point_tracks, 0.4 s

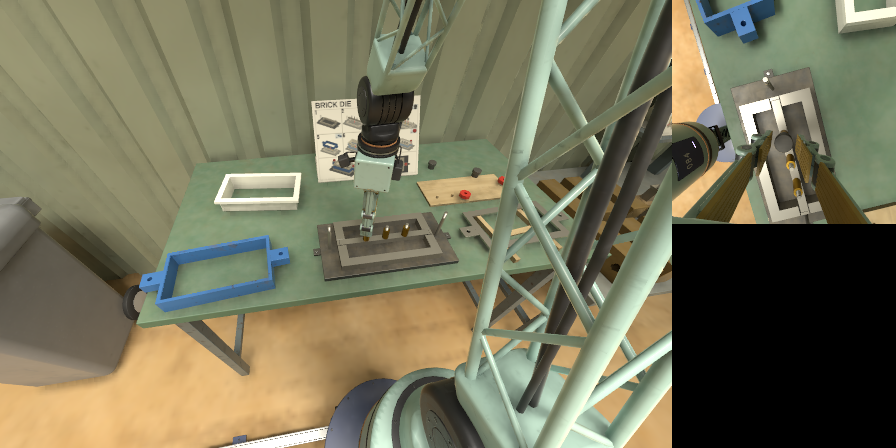R 93 -5 720, 1 68 74, 24 -72 65, 47. Base. Head -11 48. Camera 648, 0 -67 -74
0: (371.3, 188.8, 0.631)
1: (365.3, 229.7, 0.698)
2: (368.9, 213.2, 0.741)
base: (0.000, 0.000, 0.000)
head: (-0.193, 0.837)

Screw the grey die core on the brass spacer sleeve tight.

0: (371.2, 189.0, 0.631)
1: (373.0, 229.1, 0.699)
2: (361.6, 213.6, 0.740)
